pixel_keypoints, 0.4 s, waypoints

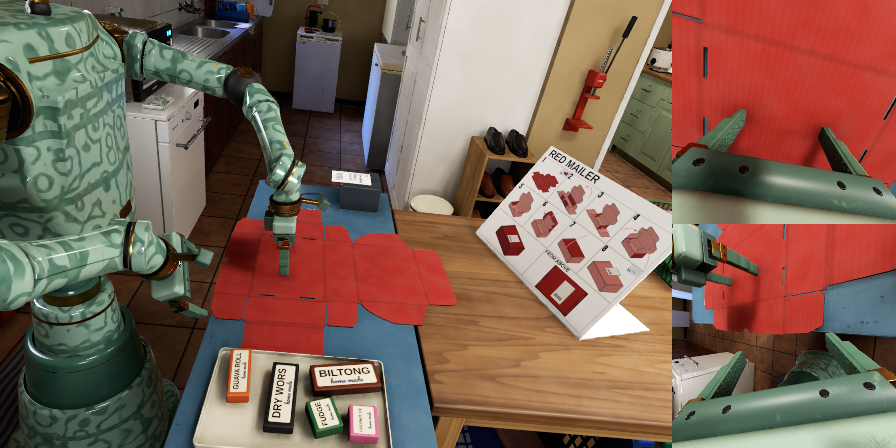R -264 112 880, 22 39 90, 20 88 -43, 110. L -117 75 1074, -6 86 50, 4 51 -86, 101. Base. Camera 628, 12 -86 -50

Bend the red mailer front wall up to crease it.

R326557500 L433478504431569506436524504 B500500500
